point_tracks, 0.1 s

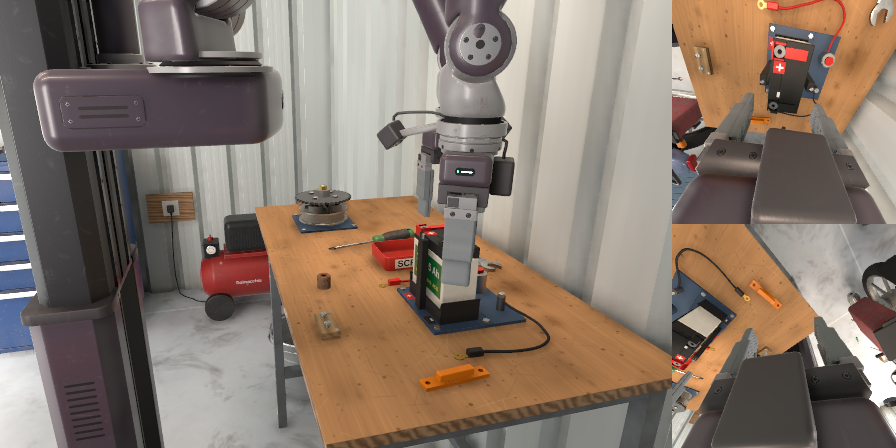R 139 38 531, 0 95 31, -31 30 -90, 82. L 184 -30 749, 0 95 33, 98 -7 20, 82. Base. Camera 395, -1 -95 -31
0: (468.1, 150.1, 0.493)
1: (461.5, 241.2, 0.577)
2: (454.4, 274.2, 0.485)
10: (456.7, 128.2, 0.710)
11: (479.8, 202.5, 0.759)
12: (420.5, 206.4, 0.739)
base: (0.000, 0.000, 0.000)

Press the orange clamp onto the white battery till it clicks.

0: (466.4, 178.1, 0.516)
1: (473.3, 264.6, 0.592)
2: (440.8, 293.7, 0.515)
10: (434.7, 116.3, 0.746)
11: (459.9, 189.8, 0.784)
12: (399.0, 189.7, 0.783)
